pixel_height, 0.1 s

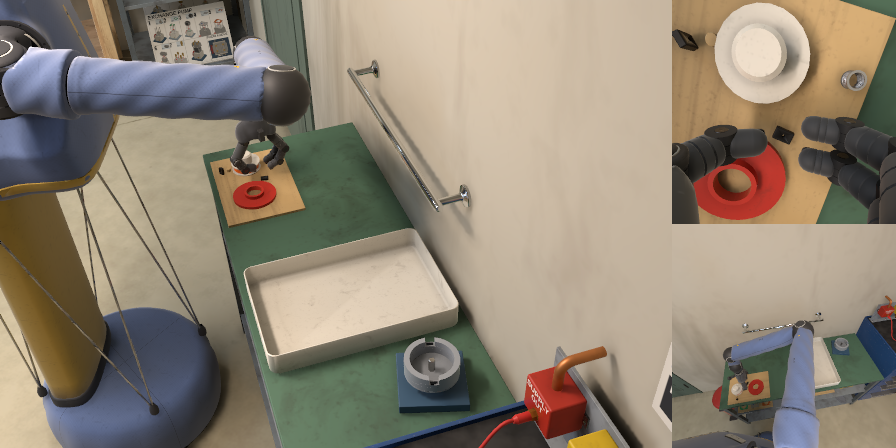R -299 1238 1758, -1 100 6, 89 -2 46, 27, tips 0 -26 158, 15 24 160, -15 24 160. Base. Camera 1281, -5 64 77, 100 7 0

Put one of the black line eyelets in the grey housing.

R261167039500500500500t500500500i500500500m500501500
